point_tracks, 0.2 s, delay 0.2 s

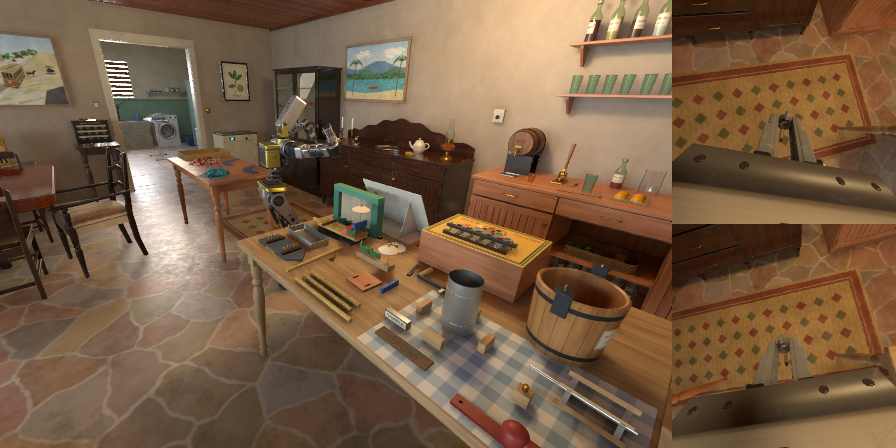R 21 -549 2360, 39 64 66, 66 31 -69, 17. L -156 -677 2655, 50 72 48, 29 38 -88, 17. Base. Camera 729, 2 -92 -39
0: (331.4, 138.1, 2.281)
1: (336.1, 150.7, 2.373)
2: (339.3, 151.4, 2.348)
10: (309.3, 132.1, 2.598)
11: (317.4, 144.5, 2.639)
12: (316.3, 143.9, 2.672)
base: (0.000, 0.000, 0.000)

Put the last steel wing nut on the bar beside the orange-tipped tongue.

0: (331.4, 138.1, 2.281)
1: (336.8, 150.8, 2.367)
2: (338.6, 151.2, 2.353)
10: (309.3, 132.1, 2.598)
11: (317.1, 144.3, 2.646)
12: (316.5, 144.0, 2.664)
base: (0.094, -0.004, -0.087)
